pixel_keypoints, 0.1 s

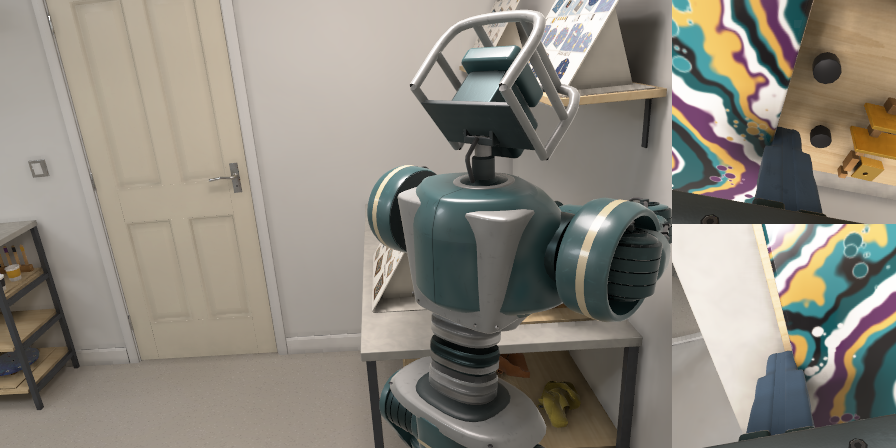R 553 172 1381, 10 94 33, 7 -34 94, 0. L 569 86 1623, 44 85 28, 6 -34 94, 0. Base. Camera 770, -11 -94 -33

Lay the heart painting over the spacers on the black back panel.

R710533500710600498707593503 L669490500682538500684542500 B495504500
